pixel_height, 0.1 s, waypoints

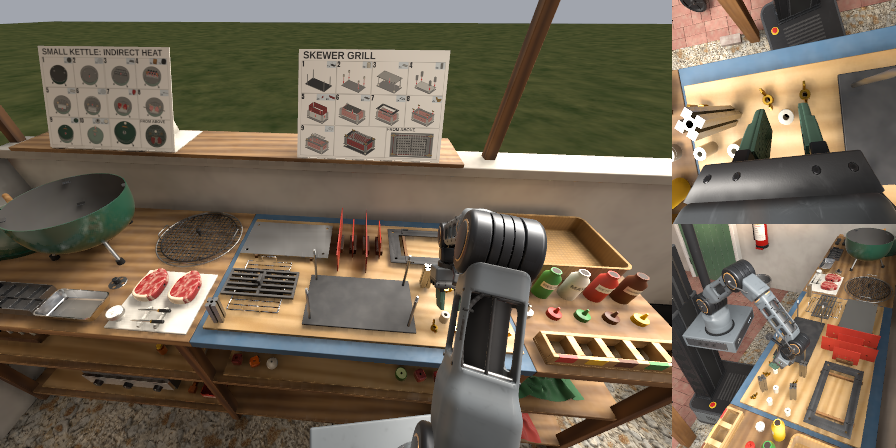R 310 631 424, -3 82 -57, -100 1 7, 35. Base. Camera 718, 0 63 77, 100 0 0

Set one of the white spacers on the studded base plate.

R448305081495479501500 B500500500
